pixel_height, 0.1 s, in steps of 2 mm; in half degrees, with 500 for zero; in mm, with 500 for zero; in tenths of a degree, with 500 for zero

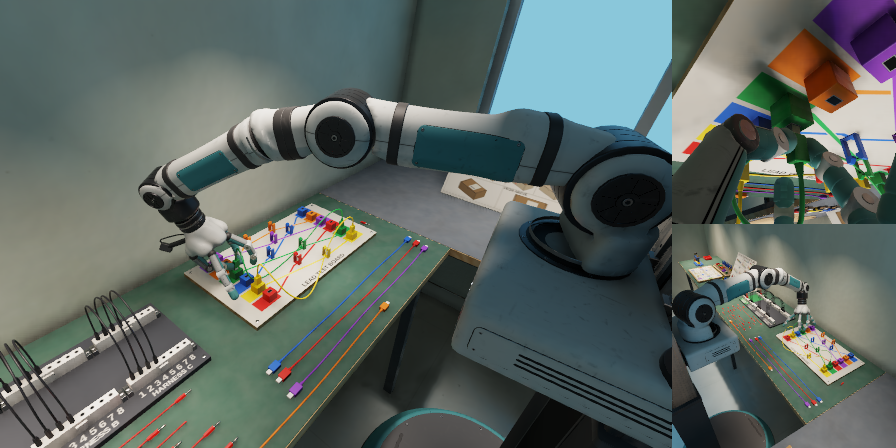R -221 557 653, 41 90 14, 68 -41 61, 40, tips 0 1 140, 111 -36 130, 6 25 151, -33 46 147, -112 -36 129. Base. Camera 1367, 4 54 84, 100 -7 0

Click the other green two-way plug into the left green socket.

R230266404500501500485t500507495i501500499m494477490r501499500l495498495
